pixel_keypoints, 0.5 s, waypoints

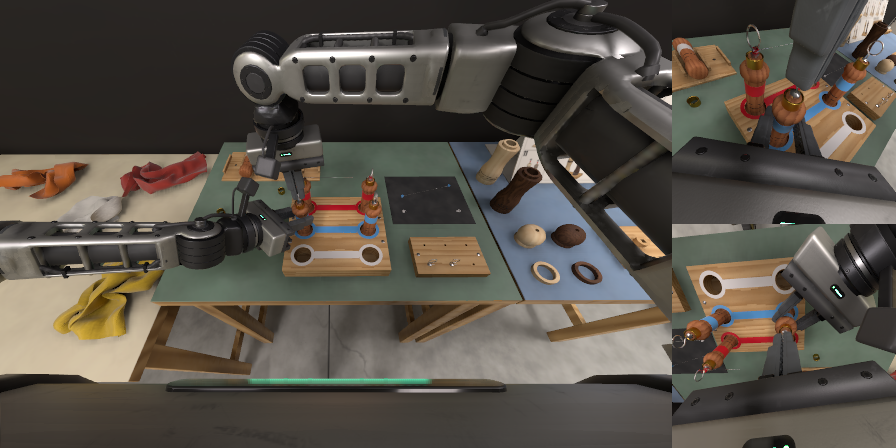R -74 -62 435, 4 57 82, -99 16 -6, 1. L -75 -18 499, 63 -24 74, 71 58 -41, 27. Base. Head 0 55. Camera 487, 0 -57 -82

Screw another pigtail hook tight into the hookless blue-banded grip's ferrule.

R449370514464456496459450515 L418507499469491510463483488 B500500500
